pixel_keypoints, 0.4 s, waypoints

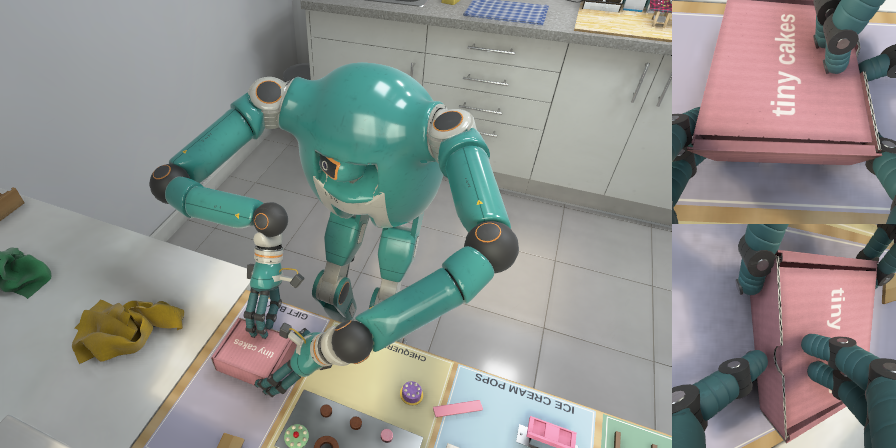R -153 221 1066, -8 98 16, -34 12 -93, 27, tips 0 -21 145, 12 21 146, -12 25 147. L -117 285 1024, -62 34 70, 40 -63 66, 105, tips 0 62 146, 12 -59 147, -12 -59 147. Base. Camera 931, -4 -73 -68

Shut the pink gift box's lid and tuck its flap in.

R431573503432650497425657511t500499500i500499500m500484497 L477690499457667502427745496t500505500i500495500m500495500 B500500500
